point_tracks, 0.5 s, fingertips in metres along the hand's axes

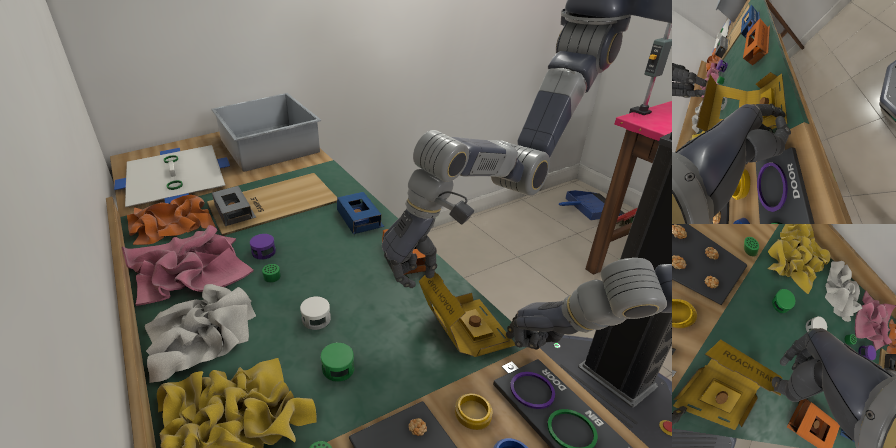R 155 98 876, 39 70 59, -88 48 1, 11, tips 15 29 124, 15 66 125, 7 43 74, -10 41 66, -22 39 60. L 353 232 839, -2 90 43, 59 36 -73, 0, tips 33 -78 95, 29 -110 121, 5 -40 64, -10 -37 59, -22 -38 54. Base. Camera 1523, -6 -83 -56
0: (398.5, 231.1, 0.805)
1: (426.0, 272.2, 0.876)
2: (411.5, 280.2, 0.876)
3 thumb: (0.015, 0.029, 0.124)
4 index: (0.015, 0.066, 0.125)
5 middle: (0.007, 0.043, 0.074)
6 ring: (-0.010, 0.041, 0.066)
7 little: (-0.022, 0.039, 0.060)
10: (549.5, 297.6, 0.788)
11: (539.9, 357.6, 0.832)
12: (529.8, 351.3, 0.847)
13 thumb: (0.033, -0.078, 0.095)
14 index: (0.029, -0.110, 0.121)
15 middle: (0.005, -0.040, 0.064)
16 ring: (-0.010, -0.037, 0.059)
17 little: (-0.022, -0.038, 0.054)
base: (0.000, 0.000, 0.000)

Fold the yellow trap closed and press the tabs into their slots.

0: (411.3, 235.3, 0.820)
1: (439.9, 273.9, 0.890)
2: (425.9, 282.2, 0.891)
4 index: (0.015, 0.065, 0.125)
7 little: (-0.021, 0.039, 0.060)
10: (549.7, 304.6, 0.794)
11: (540.2, 363.8, 0.838)
12: (530.2, 357.4, 0.852)
13 thumb: (0.033, -0.078, 0.094)
15 middle: (0.005, -0.041, 0.064)
16 ring: (-0.010, -0.038, 0.059)
